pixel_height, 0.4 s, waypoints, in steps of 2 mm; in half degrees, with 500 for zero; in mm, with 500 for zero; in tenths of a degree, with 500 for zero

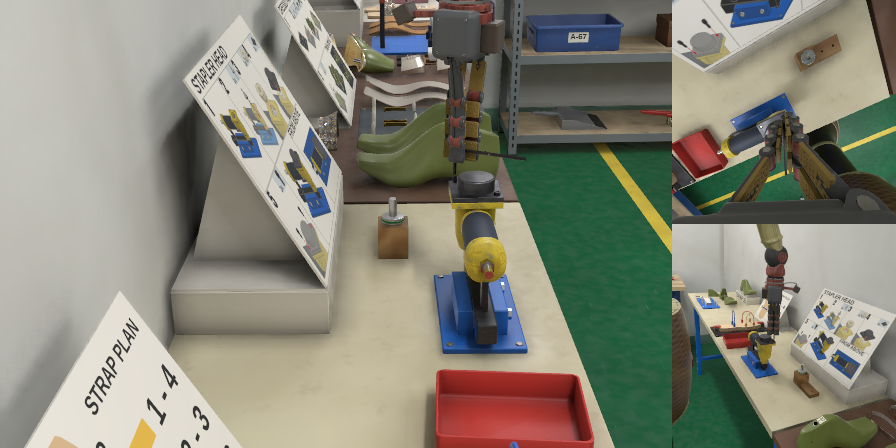R 147 357 1095, -2 100 0, 45 0 89, 3. Base. Camera 1355, -1 39 92, 100 3 0

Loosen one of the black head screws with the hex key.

R455147499498614500497 B500500500
